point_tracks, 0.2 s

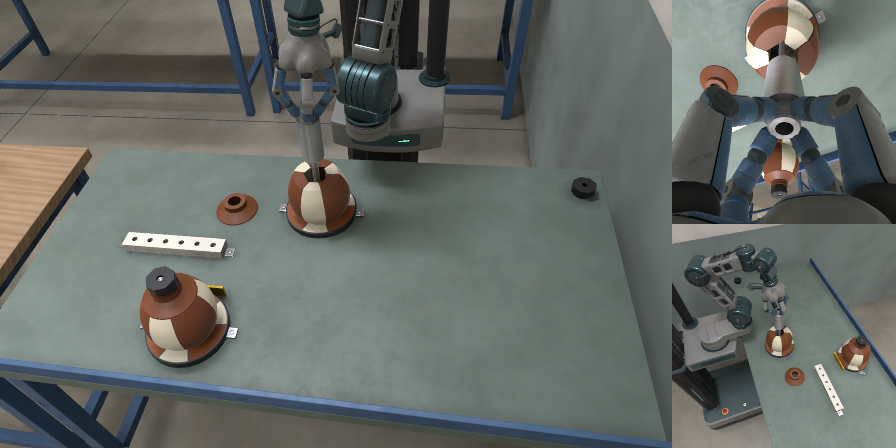R -61 -237 1066, -1 76 65, 10 65 -76, 25, tips 0 -21 157, 22 0 157, 0 22 158, -22 0 157. Base. Camera 1785, -9 -66 -74
0: (303.7, 50.7, 0.988)
1: (304.9, 102.7, 1.083)
2: (306.2, 113.1, 1.049)
3: (0.000, -0.021, 0.157)
4: (0.022, 0.000, 0.157)
5: (0.000, 0.022, 0.158)
6: (-0.022, 0.000, 0.157)
base: (0.000, 0.000, 0.000)

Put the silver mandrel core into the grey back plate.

0: (304.0, 52.6, 0.991)
1: (305.4, 106.0, 1.080)
2: (306.2, 112.9, 1.057)
3: (0.000, 0.000, 0.145)
4: (-0.013, 0.002, 0.134)
5: (0.000, -0.014, 0.134)
6: (0.013, 0.002, 0.134)
